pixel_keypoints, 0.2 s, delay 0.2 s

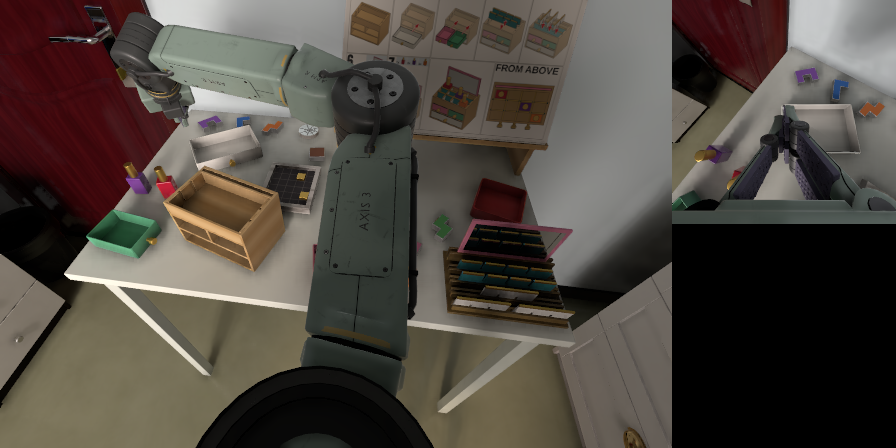R -342 -237 715, -26 7 96, 91 -32 27, 0. Base. Camera 542, 0 -64 -77

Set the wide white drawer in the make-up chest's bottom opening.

R341341559342374546360368553
